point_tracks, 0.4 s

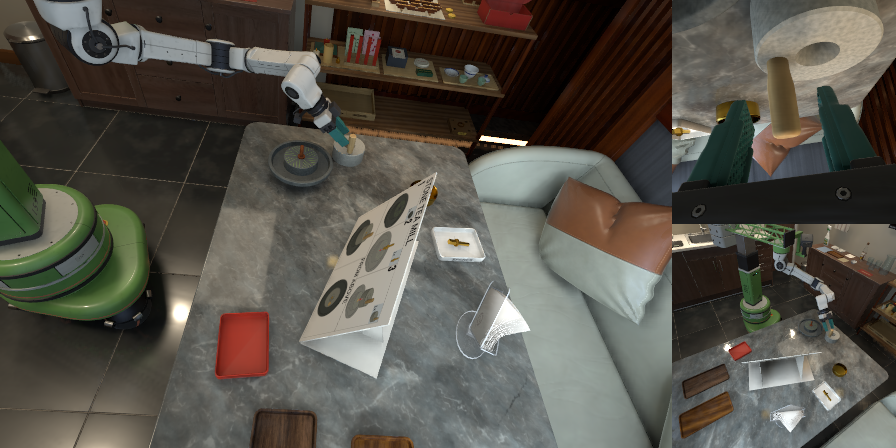R 25 -285 1127, 60 51 62, 3 -78 62, 50. Base. Camera 805, 13 -62 -78
0: (319.7, 108.9, 1.053)
1: (342.7, 142.2, 1.105)
2: (343.0, 128.7, 1.148)
base: (0.000, 0.000, 0.000)

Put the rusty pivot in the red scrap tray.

0: (289.0, 97.3, 1.007)
1: (313.4, 132.5, 1.060)
2: (316.1, 122.1, 1.094)
